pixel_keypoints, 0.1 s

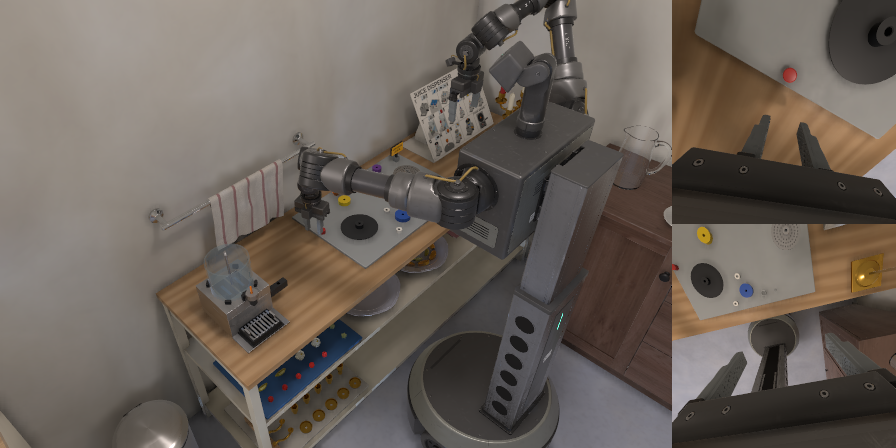R 408 -364 1770, 4 75 66, 72 -48 50, 110. L -76 15 1902, 4 75 66, 87 29 -39, 38. Base. Camera 2094, -4 -75 -66

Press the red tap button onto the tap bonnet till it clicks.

R630277500 L481462521489506520475497521
